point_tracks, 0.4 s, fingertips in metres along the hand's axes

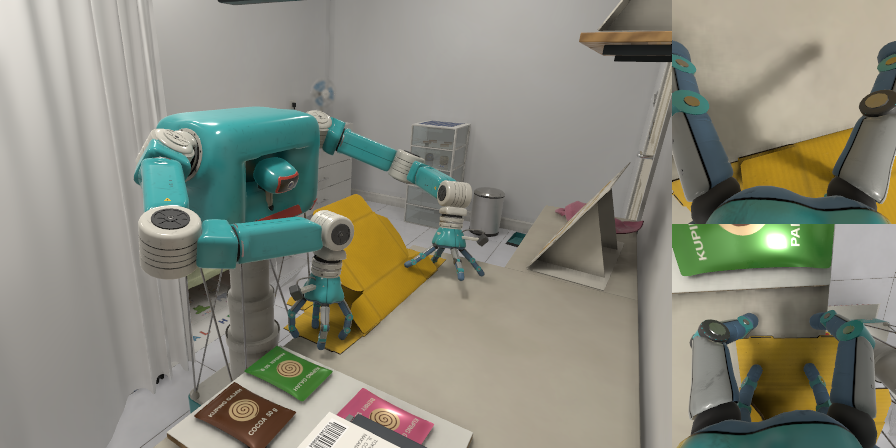R -36 220 865, -12 97 19, -17 -21 96, 76, tips 0 -44 123, 44 0 123, 0 45 123, -48 0 123. L 285 136 1122, -10 99 6, 12 7 -99, 126, tips 0 98 106, 99 0 106, 0 -105 99, -105 0 99. Base. Camera 1327, 2 -94 -34
0: (324.3, 275.4, 0.842)
1: (320.5, 343.4, 0.819)
2: (314.4, 321.9, 0.911)
3 thumb: (0.000, -0.044, 0.123)
4 index: (0.044, 0.000, 0.123)
5 middle: (0.000, 0.045, 0.123)
6 ring: (-0.048, 0.000, 0.123)
10: (449.3, 229.4, 1.116)
11: (455.2, 280.6, 1.050)
12: (434.3, 270.0, 1.195)
13 thumb: (0.000, 0.098, 0.106)
14 index: (0.099, 0.000, 0.106)
15 middle: (0.000, -0.105, 0.099)
16 ring: (-0.105, 0.000, 0.099)
base: (0.000, 0.000, 0.000)

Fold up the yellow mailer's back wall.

0: (324.9, 280.5, 0.851)
1: (320.8, 351.3, 0.813)
2: (313.1, 323.8, 0.931)
3 thumb: (0.000, -0.045, 0.123)
4 index: (0.045, 0.000, 0.123)
5 middle: (0.000, 0.070, 0.121)
6 ring: (-0.058, 0.000, 0.123)
10: (444.0, 234.7, 1.111)
11: (447.3, 287.6, 1.054)
12: (433.8, 273.0, 1.199)
15 middle: (0.000, -0.103, 0.097)
16 ring: (-0.108, 0.000, 0.091)
